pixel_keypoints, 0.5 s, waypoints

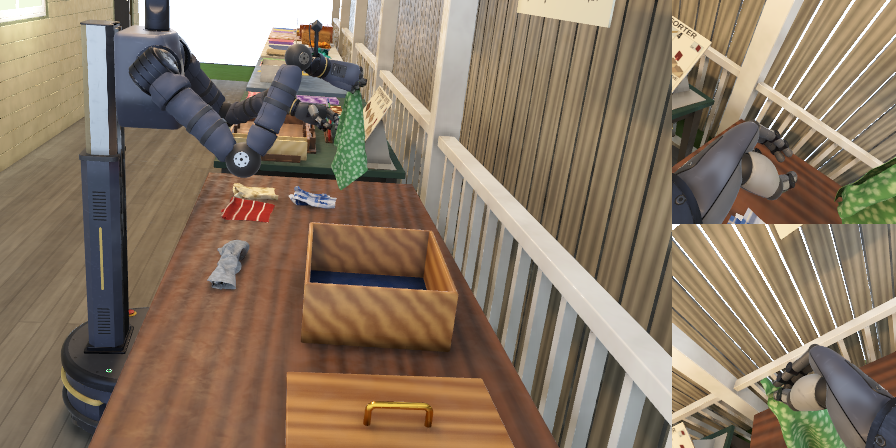R 61 -414 2003, 32 12 94, 92 20 -34, 0, tips 14 39 126, 23 50 126, 5 50 126, -10 43 56, -22 42 51. L -12 -319 2246, 55 64 -54, -77 15 -61, 21, tips 15 -29 124, 24 -65 126, 6 -65 125, -10 -40 66, -21 -39 59. Base. Camera 686, 8 -94 -33

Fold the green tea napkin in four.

R507264500t503523492i498490496m500489494r500500500l500500500 L481328498492359495505358497t500502500i500498500m500498500r500500499l501500499 B500500500
